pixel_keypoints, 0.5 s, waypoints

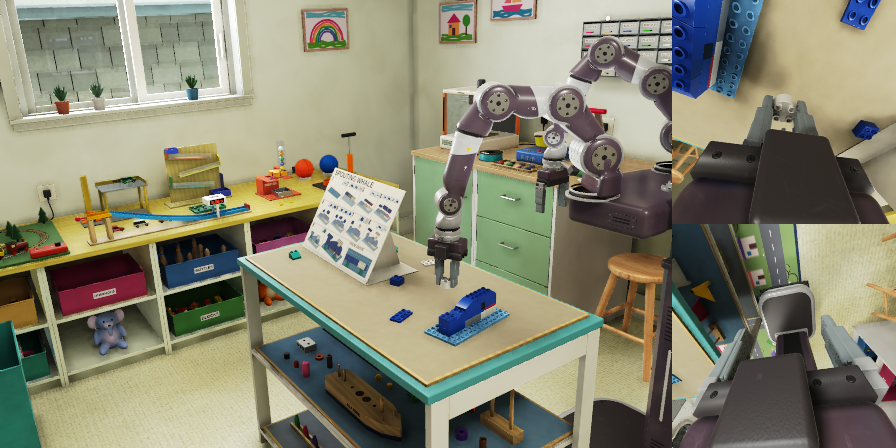R 687 -59 1909, 5 95 31, 85 -20 49, 94. L 299 153 1615, 4 95 31, -84 -14 52, 30. Base. Camera 731, -5 -95 -31

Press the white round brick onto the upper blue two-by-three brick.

R715416500700476500724466500 L639510439630572442644579439 B500500500
